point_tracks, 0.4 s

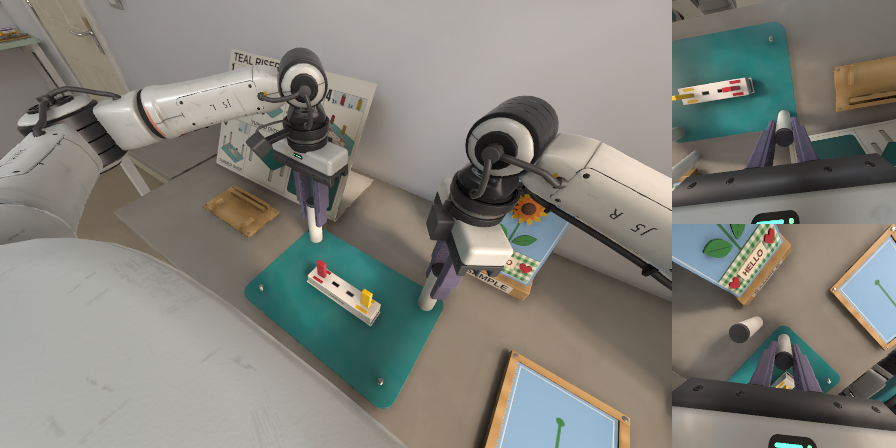R 165 95 448, 0 69 73, -4 73 -68, 27. L -45 -17 556, 0 68 73, -79 -45 42, 27. Base. Camera 466, 0 -68 -73
0: (460.6, 232.8, 0.360)
1: (433.2, 269.2, 0.464)
2: (439.5, 294.5, 0.432)
10: (308.7, 164.7, 0.468)
11: (304.2, 209.5, 0.566)
12: (321.8, 219.6, 0.546)
base: (0.000, 0.000, 0.000)

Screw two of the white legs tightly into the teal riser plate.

0: (460.4, 232.2, 0.361)
1: (431.6, 262.1, 0.474)
2: (441.1, 301.9, 0.423)
10: (308.7, 164.7, 0.468)
11: (300.1, 207.0, 0.571)
12: (326.2, 222.3, 0.541)
